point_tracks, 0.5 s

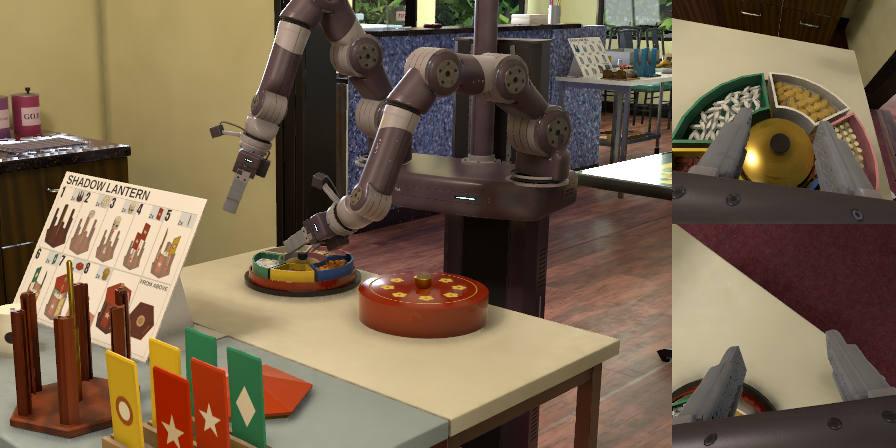R -226 -47 2157, -38 90 20, -2 -22 97, 76. L -67 39 2024, -59 37 72, 73 -15 67, 59. Base. Camera 583, 0 -97 -23
0: (251.0, 150.6, 2.134)
1: (229.3, 205.9, 2.111)
2: (232.7, 197.0, 2.204)
10: (337.1, 220.4, 1.938)
11: (316.5, 239.3, 2.051)
12: (287.7, 245.5, 1.998)
base: (0.000, 0.000, 0.000)

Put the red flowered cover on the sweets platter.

0: (251.1, 150.4, 2.134)
1: (229.5, 205.8, 2.111)
2: (232.9, 196.9, 2.204)
10: (376.8, 198.8, 1.882)
11: (344.4, 221.2, 1.984)
12: (321.2, 228.3, 1.921)
